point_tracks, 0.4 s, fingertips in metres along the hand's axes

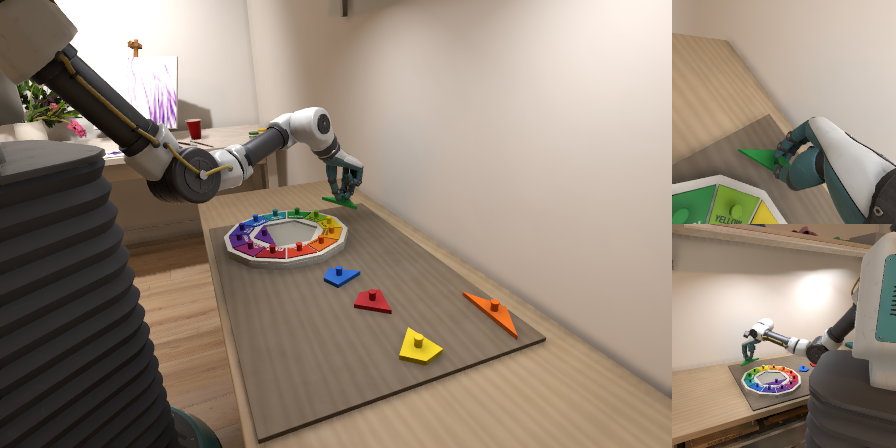R 16 -76 1015, 3 91 40, 71 -31 63, 6, tips 15 34 125, 24 55 126, 7 55 125, -10 40 64, -21 39 58. Base. Camera 407, -3 -92 -39
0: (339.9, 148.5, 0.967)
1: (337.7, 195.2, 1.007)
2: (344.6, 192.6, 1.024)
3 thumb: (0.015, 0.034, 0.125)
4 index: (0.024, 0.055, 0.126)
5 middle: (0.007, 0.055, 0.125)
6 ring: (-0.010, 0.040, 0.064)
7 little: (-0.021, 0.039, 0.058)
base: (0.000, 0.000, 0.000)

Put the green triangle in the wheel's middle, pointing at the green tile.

0: (298.7, 153.5, 0.914)
1: (300.8, 202.4, 0.955)
2: (303.7, 199.5, 0.973)
3 thumb: (0.015, 0.037, 0.124)
4 index: (0.023, 0.053, 0.125)
5 middle: (0.007, 0.054, 0.125)
